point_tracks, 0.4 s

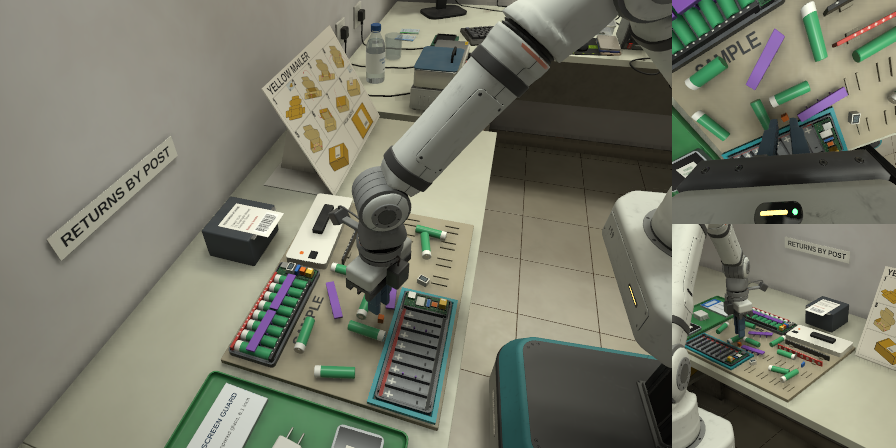R 73 132 739, 5 74 67, 65 -53 54, 16. Base. Camera 1408, -5 -75 -66
0: (378.7, 251.4, 0.660)
1: (371.5, 307.6, 0.730)
2: (384.0, 294.4, 0.749)
base: (0.000, 0.000, 0.000)

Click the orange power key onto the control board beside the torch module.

0: (377.8, 262.4, 0.674)
1: (374.6, 318.0, 0.741)
2: (379.0, 301.7, 0.767)
